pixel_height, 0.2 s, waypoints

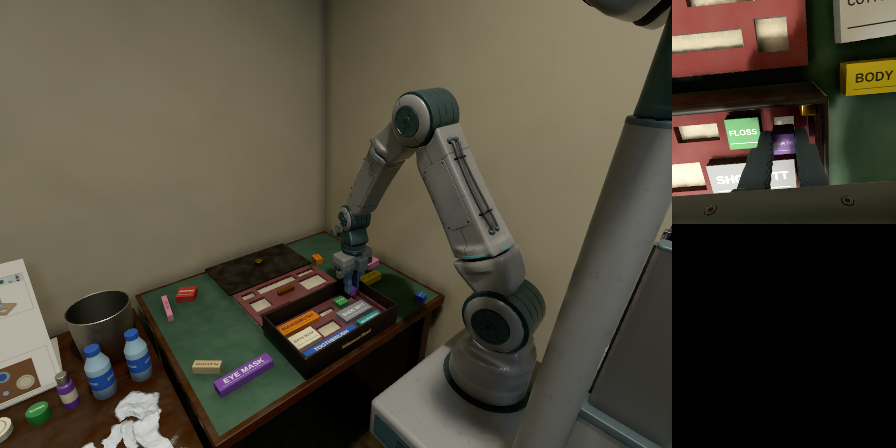R 55 584 848, 0 100 0, 76 0 64, 19. Base. Camera 638, 1 41 91, 100 -2 0

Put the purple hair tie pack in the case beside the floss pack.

R351286053500500500493 B500500500
